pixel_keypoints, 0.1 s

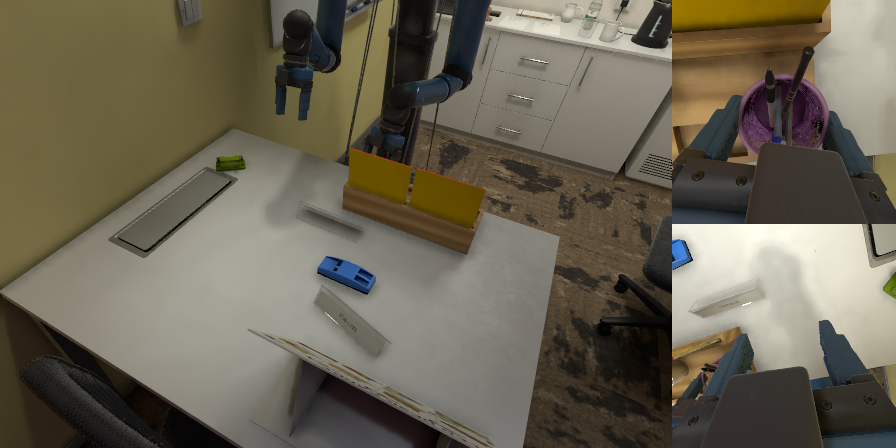R -125 -312 1148, -12 91 40, -81 -32 49, 72. L 120 -164 1245, -28 86 43, -73 -48 48, 84. Base. Camera 1144, 3 -73 -68

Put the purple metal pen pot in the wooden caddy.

R458266500 L551362500524407502553430498 B500500500
